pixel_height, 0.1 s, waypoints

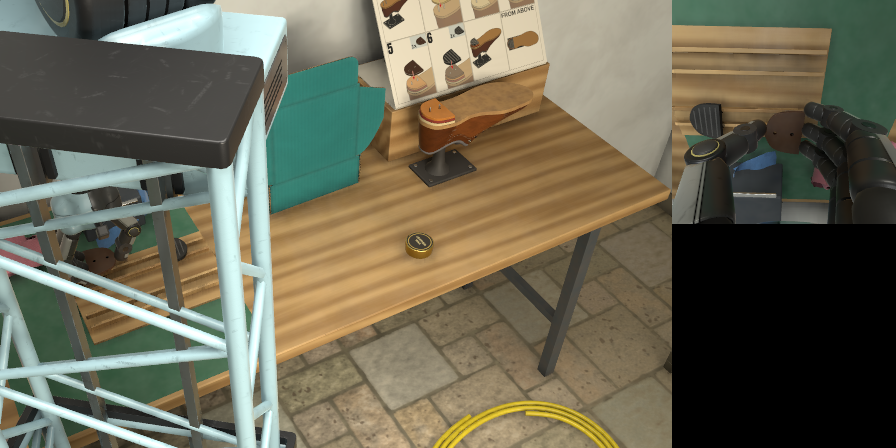R -405 1023 1031, 1 100 1, -89 1 -46, 47, tips 0 -36 176, 30 34 178, 0 35 178, -30 34 178. Base. Camera 1095, 1 67 74, 100 -2 0

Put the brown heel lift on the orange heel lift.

R118236121500513500486t500510498i500495499m500494499r500494499 B500500500
